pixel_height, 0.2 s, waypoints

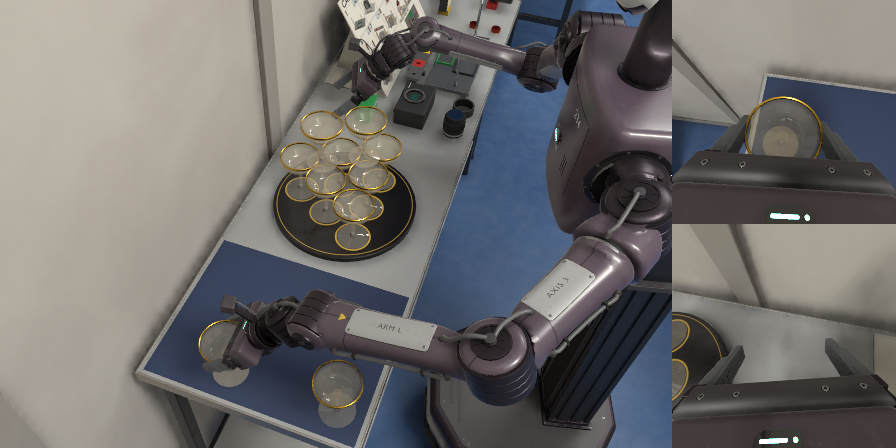R 12 1082 1337, -69 72 3, 4 0 100, 110. L -206 1068 609, -66 72 21, 30 0 95, 88. Camera 1178, 0 76 64, 100 -1 0

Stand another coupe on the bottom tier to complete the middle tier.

R337098096 L222330138500501501490
